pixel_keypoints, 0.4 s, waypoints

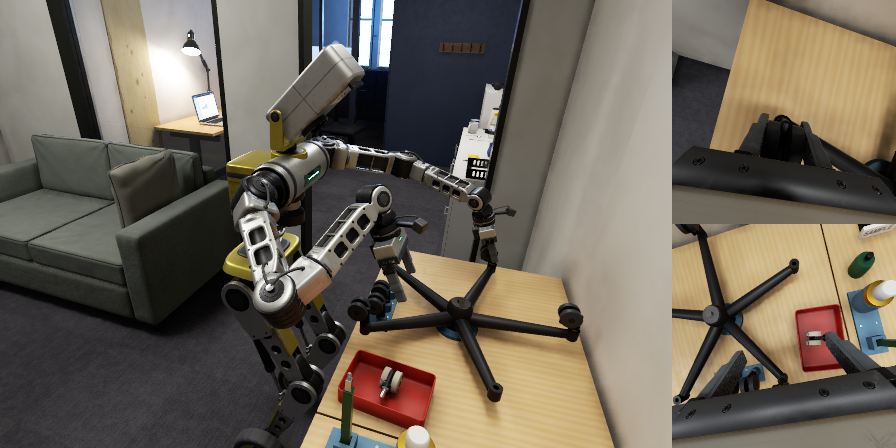R 159 132 898, 38 89 27, -33 40 -85, 110. L 529 104 1317, 35 89 30, -28 41 -87, 42. Base. Camera 767, 3 -90 -44

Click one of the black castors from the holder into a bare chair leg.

R552516500574563501564608501 L647501503655554507654542501 B500500500
